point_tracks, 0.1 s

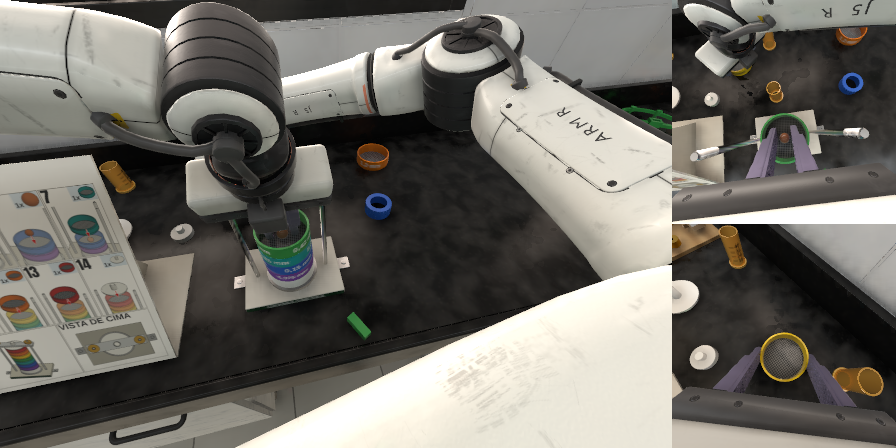R -244 -85 611, -39 31 87, 61 -62 50, 81. L -82 6 395, -8 32 95, 98 -16 13, 25. Base. Head -22 51. Camera 1343, 0 -63 -77
0: (232.5, 159.5, 0.507)
1: (211.1, 198.8, 0.585)
2: (246.6, 174.8, 0.636)
10: (266.9, 192.5, 0.281)
11: (295.2, 224.3, 0.398)
12: (265.2, 229.1, 0.392)
base: (0.000, 0.000, 0.000)
head: (-0.384, 0.887)

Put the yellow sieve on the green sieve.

0: (232.6, 159.3, 0.507)
1: (212.0, 198.1, 0.587)
2: (245.8, 175.4, 0.635)
10: (264.5, 185.9, 0.272)
11: (296.7, 220.0, 0.389)
12: (260.9, 225.8, 0.382)
head: (-0.382, 0.886)
